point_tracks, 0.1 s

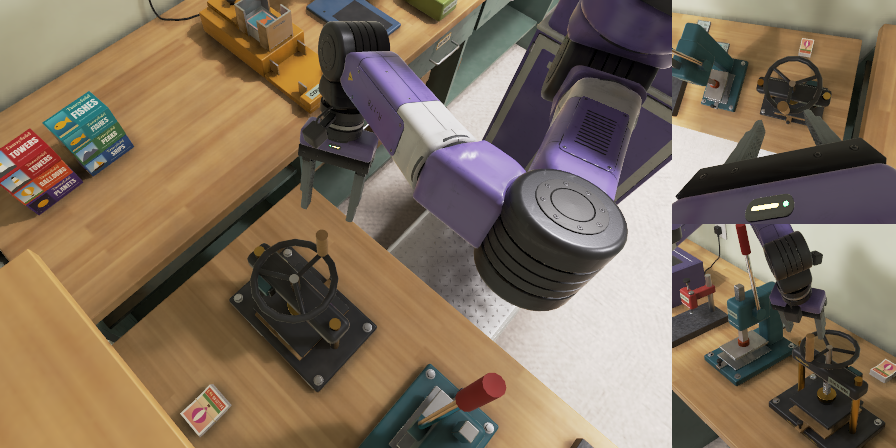R -12 -30 754, -13 75 65, -95 -28 13, 68. Camera 1055, 1 -44 -90
0: (337.5, 143.6, 0.676)
1: (352.7, 212.3, 0.748)
2: (303.2, 197.8, 0.759)

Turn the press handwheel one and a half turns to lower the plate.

0: (336.3, 150.5, 0.684)
1: (350.5, 218.9, 0.754)
2: (301.6, 204.1, 0.766)
